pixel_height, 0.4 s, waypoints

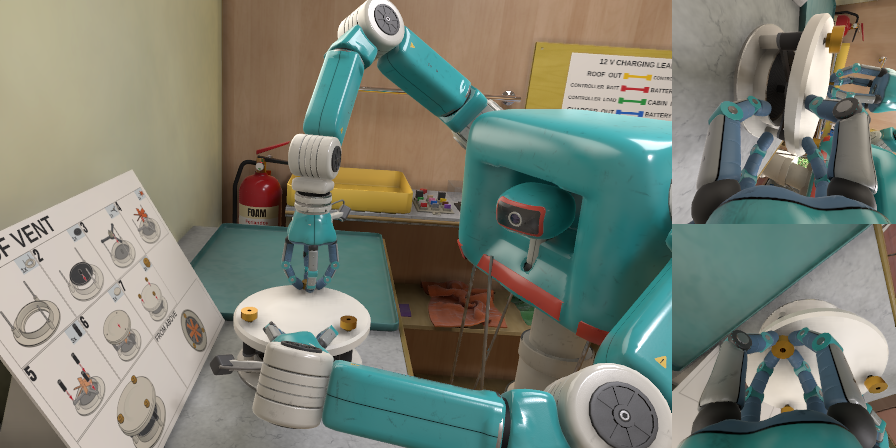R -23 350 809, 0 100 -1, 14 -1 -99, 18, tips 0 -17 123, 16 0 123, 0 14 123, -15 0 123. L -26 385 625, -2 43 90, -70 -65 29, 50, tips 0 36 123, 27 0 122, 0 -27 122, -39 0 123. Base. Camera 454, 2 29 96, 100 -6 0

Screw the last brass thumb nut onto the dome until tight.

R308282102500468501507t500495500i504500500m500504500r496500500 L299364060498500499484t500494499i498500500m500502500r511500498 B500500500
